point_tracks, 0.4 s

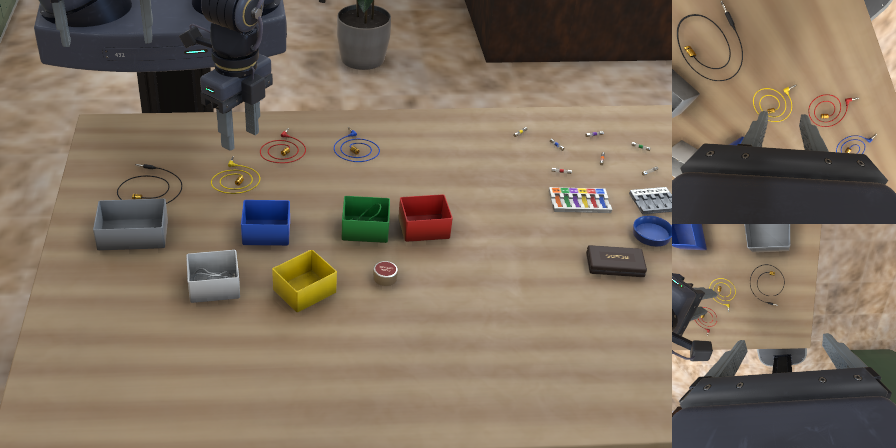R -344 -283 1450, -2 77 64, -99 7 -11, 110. L -152 -143 1528, -1 77 64, 63 -49 61, 46. Camera 942, 2 -77 -64
0: (94.7, -41.3, 1.374)
1: (149.7, 32.3, 1.457)
2: (61.6, 36.1, 1.443)
10: (235.1, 66.3, 1.451)
11: (253.2, 123.9, 1.548)
12: (224.6, 141.8, 1.508)

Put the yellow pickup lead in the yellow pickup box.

0: (94.6, -41.4, 1.374)
1: (149.7, 32.2, 1.457)
2: (61.5, 36.1, 1.443)
10: (236.3, 88.5, 1.476)
11: (253.4, 144.1, 1.572)
12: (225.5, 162.1, 1.532)
